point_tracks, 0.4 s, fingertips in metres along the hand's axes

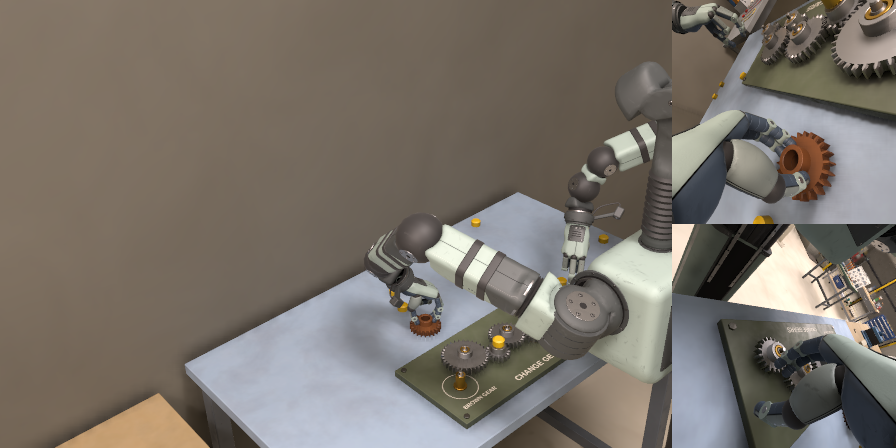R 545 116 1911, 4 86 51, -35 49 -80, 40, tips 12 13 104, 20 66 105, 5 66 105, -8 34 54. L 202 214 1904, 7 85 52, -95 22 -24, 25, tips 13 -20 104, 20 -57 105, 5 -57 105, -8 -34 53. Base. Camera 1209, -6 -85 -52
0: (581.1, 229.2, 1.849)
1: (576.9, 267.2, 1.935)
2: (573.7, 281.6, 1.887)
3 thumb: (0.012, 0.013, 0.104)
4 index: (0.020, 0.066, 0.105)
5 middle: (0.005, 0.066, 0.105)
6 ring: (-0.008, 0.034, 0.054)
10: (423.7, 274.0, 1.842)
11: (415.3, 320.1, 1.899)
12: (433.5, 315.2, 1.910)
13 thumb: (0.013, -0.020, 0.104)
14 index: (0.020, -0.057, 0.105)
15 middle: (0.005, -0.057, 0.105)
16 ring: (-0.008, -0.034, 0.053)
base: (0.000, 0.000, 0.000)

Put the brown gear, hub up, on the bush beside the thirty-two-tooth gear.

0: (584.2, 208.5, 1.937)
1: (582.1, 245.8, 2.021)
2: (575.6, 258.4, 1.977)
4 index: (0.020, 0.065, 0.105)
5 middle: (0.005, 0.065, 0.105)
10: (425.2, 267.1, 1.825)
11: (419.5, 312.8, 1.884)
12: (431.6, 309.6, 1.891)
13 thumb: (0.015, -0.041, 0.097)
14 index: (0.019, -0.046, 0.102)
15 middle: (0.005, -0.047, 0.101)
16 ring: (-0.008, -0.034, 0.050)
